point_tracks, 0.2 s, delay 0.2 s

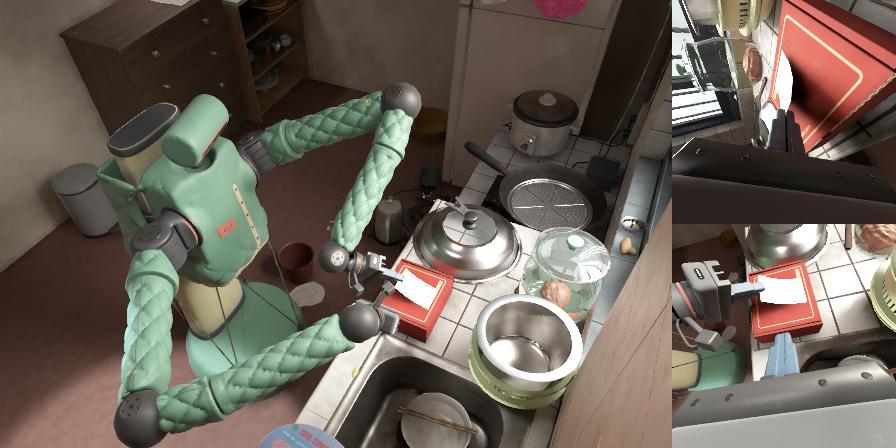R 137 226 1346, 42 3 91, 86 30 -41, 0. L 181 156 1500, 91 30 30, -40 41 82, 0. Base. Camera 1537, -7 -69 -72
0: (371.5, 316.7, 1.237)
1: (384.4, 309.2, 1.350)
2: (391.4, 312.0, 1.342)
10: (360.5, 265.5, 1.465)
11: (395.9, 278.2, 1.509)
12: (399.5, 275.9, 1.492)
base: (0.000, 0.000, 0.000)

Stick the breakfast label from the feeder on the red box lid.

0: (371.6, 316.8, 1.237)
1: (384.4, 309.3, 1.350)
2: (391.4, 312.1, 1.342)
10: (360.2, 268.3, 1.476)
11: (392.6, 282.3, 1.532)
12: (400.0, 278.2, 1.499)
